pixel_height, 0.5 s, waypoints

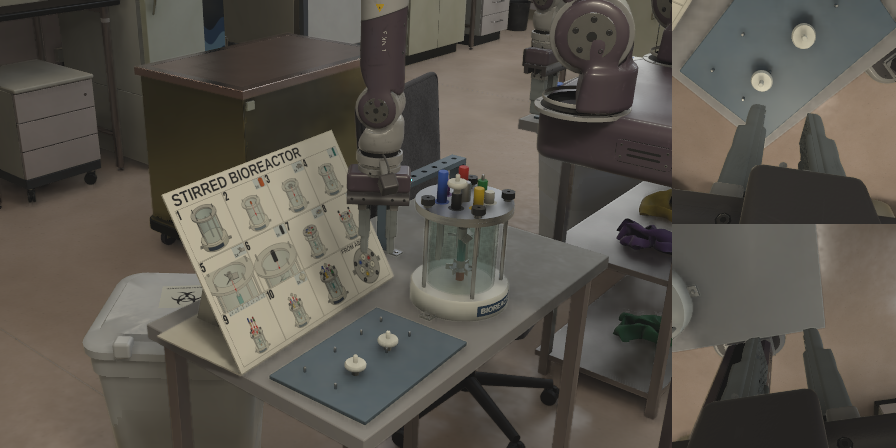R 422 468 1684, 0 100 0, 65 0 76, 30. L 67 558 1213, 0 100 0, 100 0 -8, 29. Base. Camera 782, 0 40 92, 100 0 0

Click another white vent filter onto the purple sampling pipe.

R541106313500500500500 L355336078500500501500 B500500500
